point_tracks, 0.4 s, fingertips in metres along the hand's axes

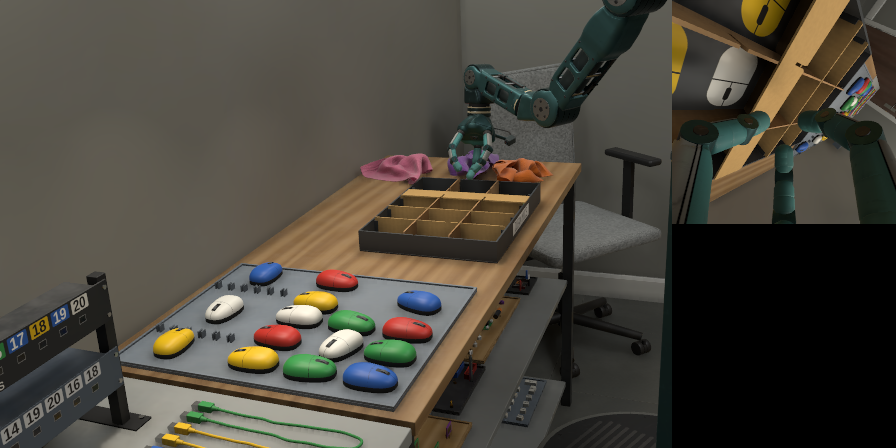R 329 -136 2141, -25 87 -43, -31 -49 -81, 31, tips 0 -24 152, 20 12 152, -21 12 153. Base. Camera 701, -7 -94 -32
0: (476.1, 128.4, 2.192)
1: (469.5, 173.6, 2.162)
2: (465.7, 162.5, 2.120)
3 thumb: (0.000, -0.024, 0.152)
4 index: (0.020, 0.012, 0.152)
5 middle: (-0.021, 0.012, 0.153)
base: (0.000, 0.000, 0.000)

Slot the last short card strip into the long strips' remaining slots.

0: (479.5, 133.8, 2.206)
1: (470.9, 176.7, 2.165)
2: (467.0, 163.0, 2.125)
4 index: (0.021, 0.013, 0.153)
5 middle: (-0.022, 0.012, 0.152)
